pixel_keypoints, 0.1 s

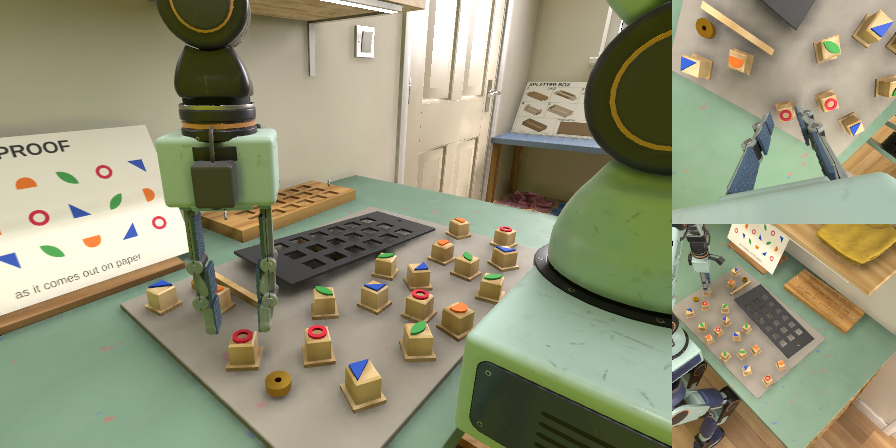R -102 89 407, 0 93 36, 100 -3 8, 41. Base. Camera 301, 0 -93 -36

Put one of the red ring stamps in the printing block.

R392464492374630492432626492 B500500500
